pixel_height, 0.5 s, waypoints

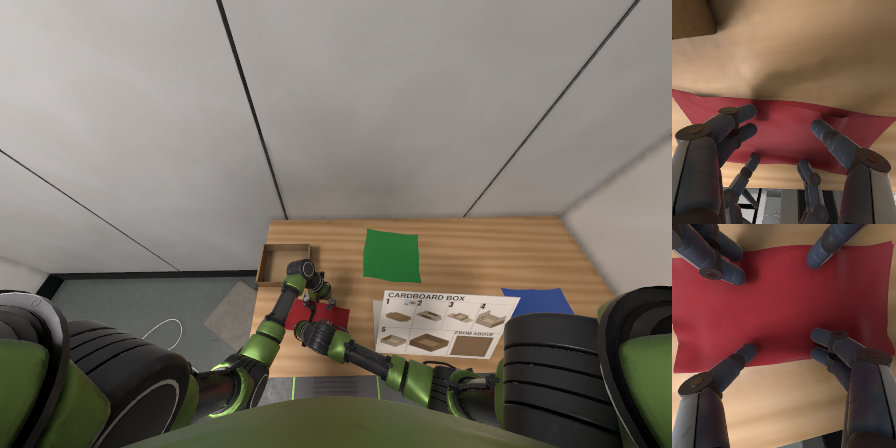R -87 948 152, 9 97 21, 98 -5 -18, 60, tips 0 -39 146, 12 38 147, -12 38 147. L -70 947 240, -8 97 -22, 98 4 -18, 59, tips 0 39 145, 12 -38 147, -12 -37 146. Base. Camera 971, 0 83 56, 100 0 0

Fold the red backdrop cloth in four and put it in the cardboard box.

R313328019500500500501t500500500i500501500m500501500 L318305019500500500501t500500500i500499500m500500500 B501500500
